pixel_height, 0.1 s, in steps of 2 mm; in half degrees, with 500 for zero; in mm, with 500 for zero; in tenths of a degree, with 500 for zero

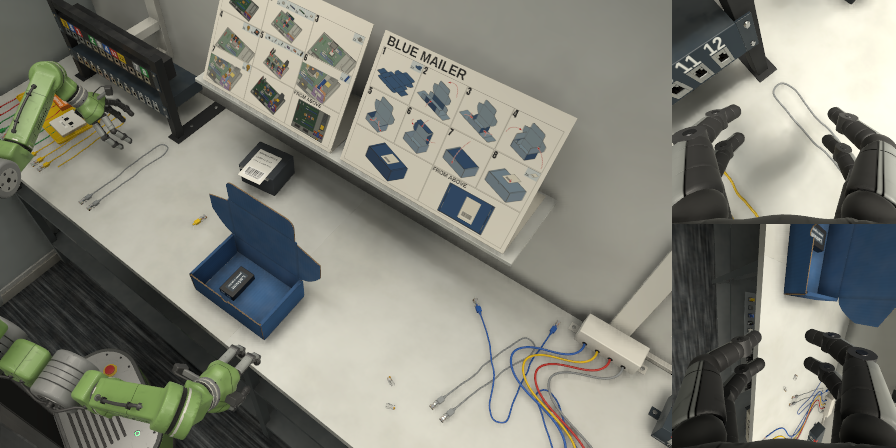R -195 1148 463, 29 77 57, 35 -64 68, 48, tips 18 -32 147, 18 32 147, -18 32 146, -18 -32 147. L -628 1214 1242, 54 84 8, 16 -1 -99, 97, tips 18 57 146, 18 -56 147, -18 -56 147, -18 56 146. Base. Camera 2168, 0 81 59, 100 0 0

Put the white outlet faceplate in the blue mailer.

R242371510i500500500m500500500r500501500 L112123471501482500501t500500499i500499500m500499500r500501500 B500500500
